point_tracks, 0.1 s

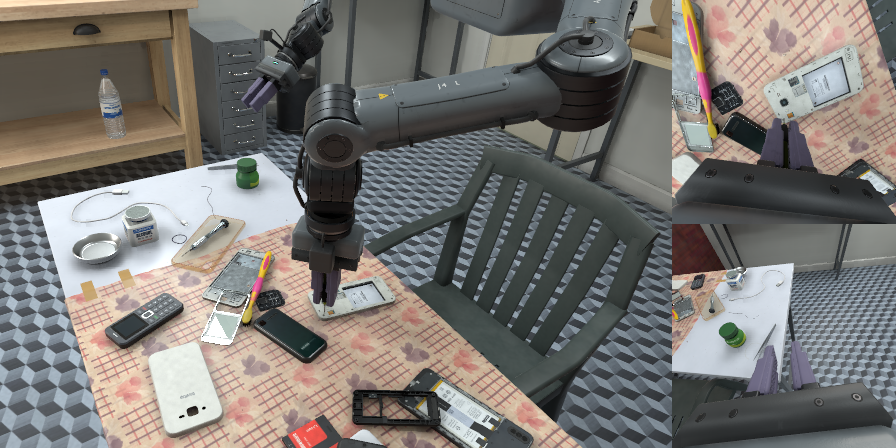R -201 -290 1229, -61 77 -17, -71 -43 56, 22. L -16 107 784, -5 83 56, 97 17 -16, 10. Base. Camera 579, 5 -83 -56
0: (282.6, 65.7, 1.249)
1: (256.6, 104.4, 1.217)
2: (245.8, 99.2, 1.240)
10: (328.1, 228.4, 0.717)
11: (334.0, 294.7, 0.782)
12: (314.9, 290.9, 0.787)
base: (0.000, 0.000, 0.000)

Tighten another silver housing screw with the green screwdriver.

0: (282.6, 65.7, 1.250)
1: (256.6, 104.4, 1.217)
2: (245.8, 99.2, 1.240)
10: (328.0, 228.5, 0.716)
11: (330.8, 294.1, 0.782)
12: (318.1, 291.6, 0.786)
